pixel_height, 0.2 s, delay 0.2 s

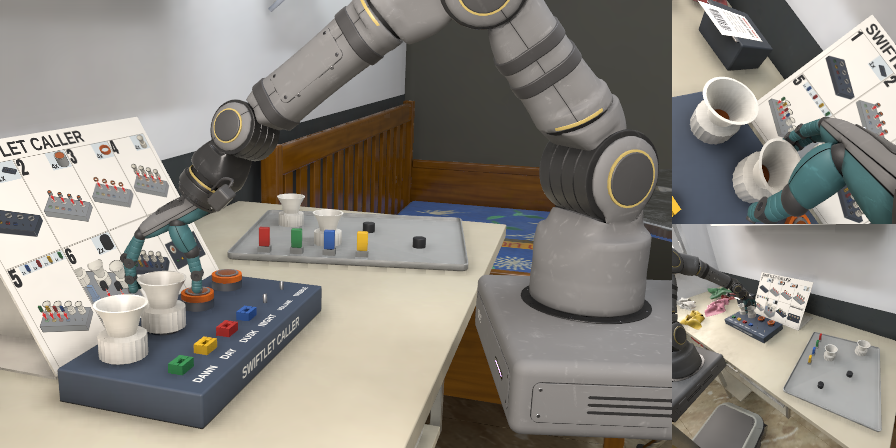R -207 295 863, 2 100 0, -99 2 13, 66, tips 13 0 105, 20 78 106, 5 79 105. Base. Camera 395, 0 24 97, 100 -1 0

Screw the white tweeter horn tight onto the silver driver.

R162276109498394503499t500500500i500500500m500501500 B500500500
